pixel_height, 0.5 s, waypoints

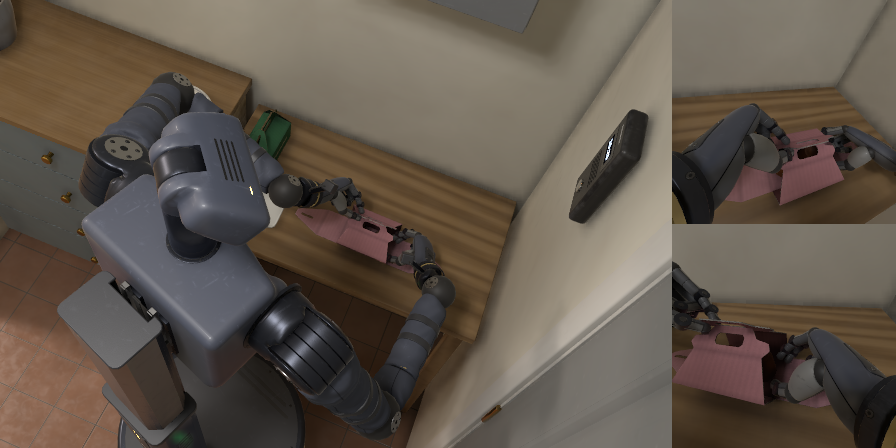R 285 1430 750, -55 75 37, 46 -11 88, 35, tips 15 22 124, 24 71 126, 7 73 126, -10 40 66, -21 39 59. L 191 1349 795, 64 71 -30, -39 -4 -92, 0, tips 15 -36 123, 16 -56 124, 7 -44 66, -10 -42 59, -21 -40 53. Base. Camera 1448, 9 87 49, 99 -10 0

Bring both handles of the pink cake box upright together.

R391249008499499500505t494494501i500500499m499497500r500500500l500500500 L358213094503500499500t500499500i500502500m500499499r500499499l500499499 B500500500
